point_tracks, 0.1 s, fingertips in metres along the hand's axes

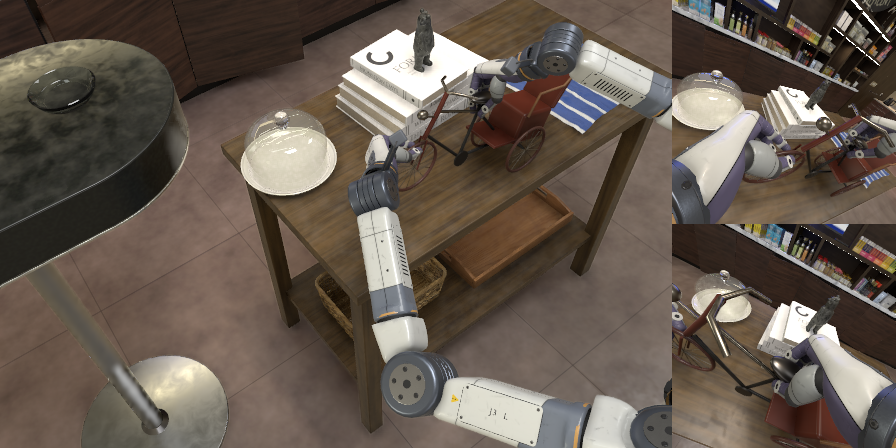R 299 -243 1290, -17 69 70, -57 -65 50, 0, tips 17 34 124, 24 51 125, 5 45 119, -12 48 122, -28 50 110. L 153 -151 1229, 75 -15 65, 59 59 -55, 0, tips 15 -36 125, 16 -56 126, 6 -43 74, -10 -41 65, -21 -39 60. Base. Camera 1064, -7 -64 -77
0: (498.0, 56.6, 1.206)
1: (480.8, 109.7, 1.285)
2: (474.3, 104.4, 1.295)
3 thumb: (0.017, 0.034, 0.124)
4 index: (0.024, 0.051, 0.125)
5 middle: (0.005, 0.045, 0.119)
6 ring: (-0.012, 0.048, 0.122)
7 little: (-0.028, 0.050, 0.110)
10: (368.7, 151.7, 1.151)
11: (414.7, 150.1, 1.223)
12: (408.0, 144.8, 1.234)
13 thumb: (0.015, -0.036, 0.125)
14 index: (0.016, -0.056, 0.126)
15 middle: (0.006, -0.043, 0.074)
16 ring: (-0.010, -0.041, 0.065)
17 little: (-0.021, -0.039, 0.060)
base: (0.000, 0.000, 0.000)

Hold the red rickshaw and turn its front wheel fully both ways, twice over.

0: (498.6, 57.1, 1.206)
1: (480.7, 109.7, 1.286)
2: (474.2, 104.3, 1.296)
3 thumb: (0.019, 0.060, 0.114)
4 index: (0.019, 0.035, 0.118)
5 middle: (0.005, 0.046, 0.120)
10: (364.9, 155.4, 1.150)
11: (411.6, 152.3, 1.221)
12: (405.0, 147.0, 1.232)
13 thumb: (0.015, -0.040, 0.123)
14 index: (0.017, -0.051, 0.125)
17 little: (-0.021, -0.040, 0.059)
